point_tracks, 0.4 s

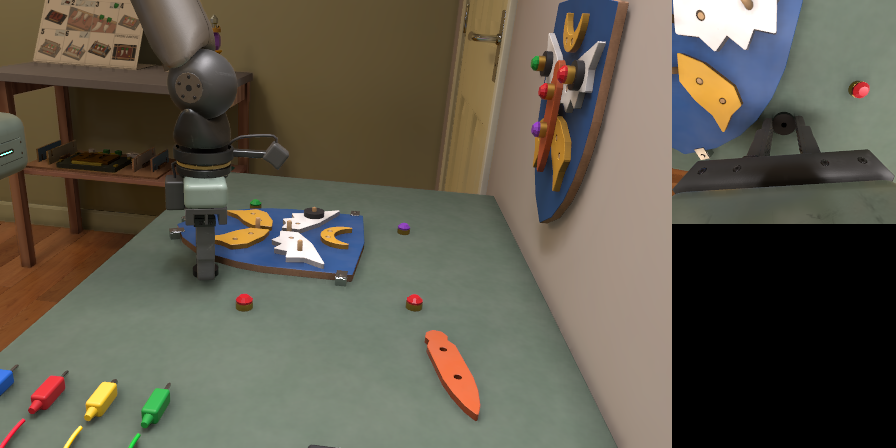R -166 50 731, -7 93 35, 25 36 -90, 30. Camera 332, 6 -93 -36
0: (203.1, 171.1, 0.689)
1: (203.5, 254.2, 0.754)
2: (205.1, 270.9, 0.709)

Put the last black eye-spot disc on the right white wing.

0: (207.4, 150.8, 0.682)
1: (207.5, 236.5, 0.747)
2: (209.4, 251.9, 0.703)
